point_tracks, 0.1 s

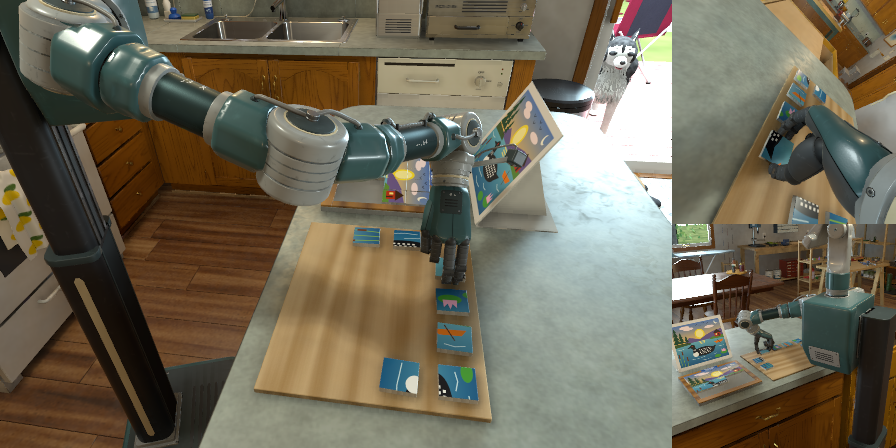R 196 72 781, 2 82 58, -17 57 -80, 46, tips 15 14 125, 24 75 126, 6 75 125, -10 40 64, -21 39 58. Base. Camera 1472, -2 -81 -58
0: (459.0, 206.5, 0.711)
1: (448.6, 252.9, 0.807)
2: (449.8, 277.8, 0.754)
3: (0.015, 0.014, 0.125)
4: (0.024, 0.075, 0.126)
5: (0.006, 0.075, 0.125)
6: (-0.010, 0.040, 0.064)
7: (-0.021, 0.039, 0.058)
base: (0.000, 0.000, 0.000)

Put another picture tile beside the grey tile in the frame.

0: (460.0, 202.9, 0.707)
1: (449.5, 253.0, 0.797)
2: (450.5, 271.9, 0.756)
3: (0.016, 0.024, 0.124)
4: (0.024, 0.070, 0.125)
5: (0.006, 0.072, 0.124)
6: (-0.010, 0.040, 0.061)
7: (-0.020, 0.040, 0.055)
